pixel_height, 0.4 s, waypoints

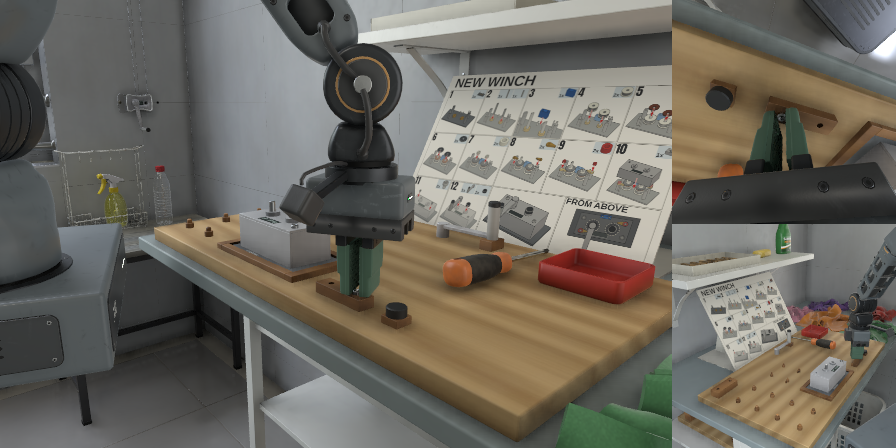R 24 174 483, 0 100 0, -93 0 36, 9. Camera 219, 0 24 97, 100 0 0

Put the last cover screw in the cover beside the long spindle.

R359271052500501500491
